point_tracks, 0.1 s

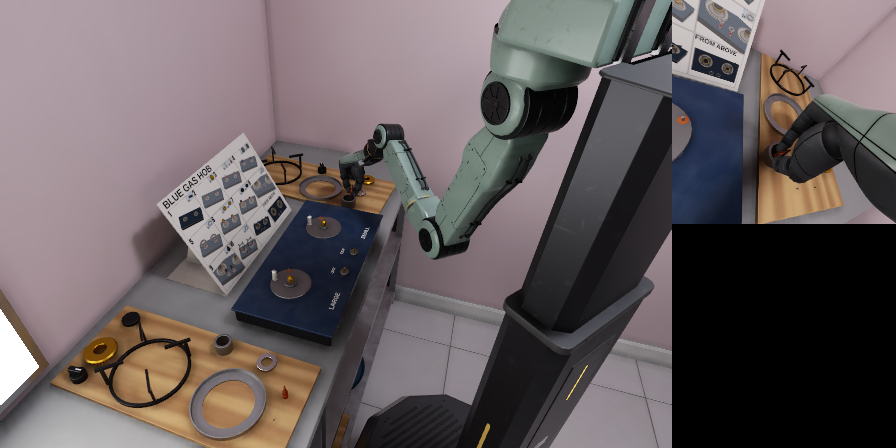R 51 -112 1418, -1 79 61, -64 -47 60, 0, tips 19 41 148, 22 67 150, 8 54 76, -13 52 67. Base. Camera 865, 1 -80 -61
0: (351.9, 155.9, 1.345)
1: (352.7, 189.9, 1.412)
2: (348.6, 187.3, 1.424)
3: (0.019, 0.041, 0.148)
4: (0.022, 0.067, 0.150)
5: (0.008, 0.054, 0.076)
6: (-0.013, 0.052, 0.067)
base: (0.000, 0.000, 0.000)

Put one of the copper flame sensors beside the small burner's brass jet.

0: (341.7, 160.4, 1.313)
1: (343.1, 195.0, 1.380)
2: (338.5, 192.6, 1.391)
3: (0.021, 0.052, 0.145)
4: (0.024, 0.055, 0.146)
